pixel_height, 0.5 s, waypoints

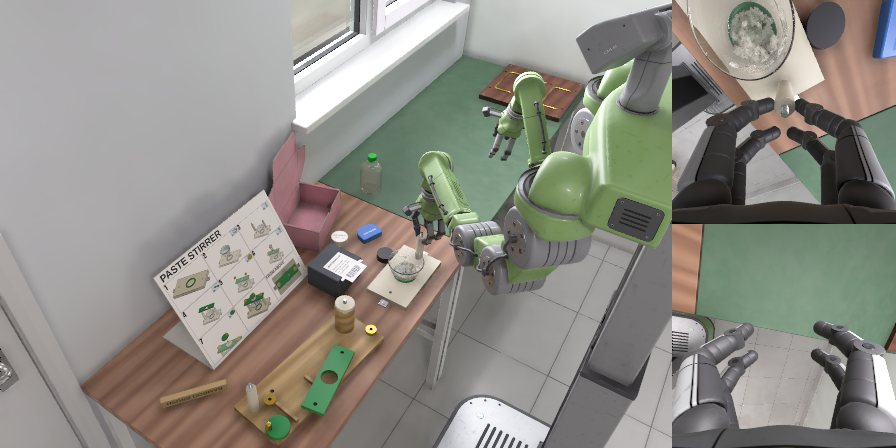R 501 1006 1491, -7 94 33, 28 -30 91, 66, tips 19 -41 147, 18 41 147, -18 41 147, -18 -41 146. L 270 1173 1265, 1 100 0, -40 0 91, 20, tips 18 18 146, 18 -18 146, -18 -11 144, -18 11 144. Base. Camera 1275, 0 67 75, 100 0 0

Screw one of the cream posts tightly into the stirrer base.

R499144269500500500499t500500500i500500500m500500500r500500500 L425239102500640500485t500491497i499512496m500504498r500496499 B500500500
